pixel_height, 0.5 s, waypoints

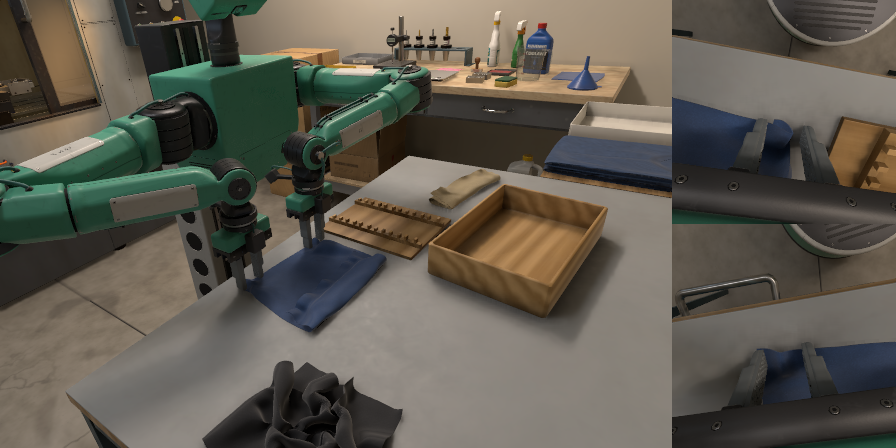R -204 500 717, -1 100 0, 57 0 82, 37. L -82 501 861, 0 100 -1, 58 1 82, 35. Base. Camera 514, -3 48 88, 100 6 0

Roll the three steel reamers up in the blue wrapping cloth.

R250277011500500500489 L312239010500500500488 B500500500
